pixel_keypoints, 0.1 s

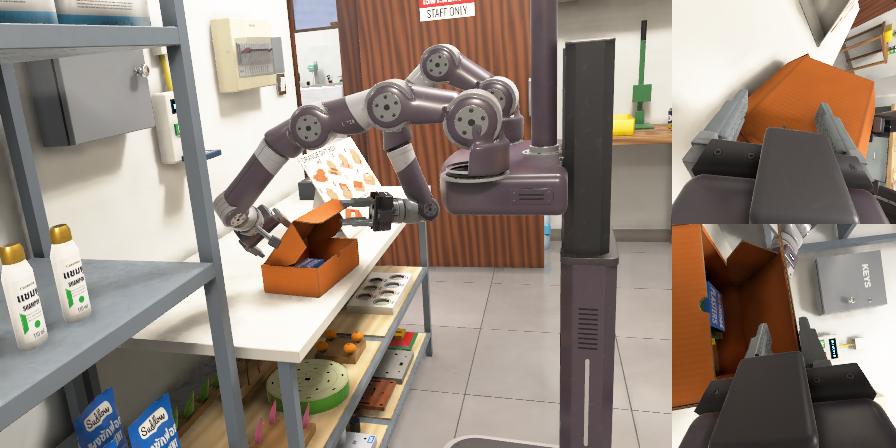R 24 -29 1574, -96 4 -28, 5 -95 -32, 40. L -156 36 1544, 34 31 89, 74 -68 -4, 92. Base. Camera 1339, -9 -96 -27

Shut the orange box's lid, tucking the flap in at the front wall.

R555479503513496498515467500 L419505515459502511428546515 B500500500
